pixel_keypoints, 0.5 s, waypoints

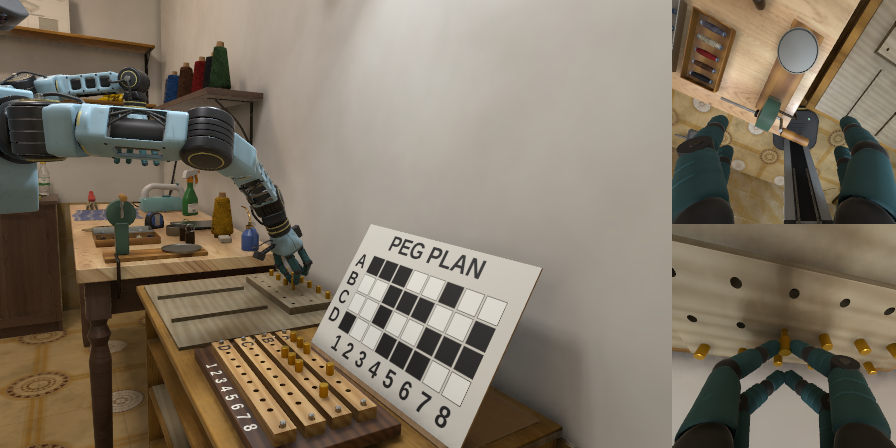R -99 133 1207, 30 85 43, -66 -14 74, 7, tips 18 -11 131, 19 13 131, -19 6 129, -19 -6 129. L -573 -182 1326, -4 99 15, 84 12 -54, 112, tips 19 66 131, 19 -66 131, -19 -66 131, -19 66 131. Base. Camera 383, 4 -99 -15

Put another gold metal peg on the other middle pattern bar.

R441489435462554432457552430t500509497i499486494m500493497r500507497 L300340500 B500500500
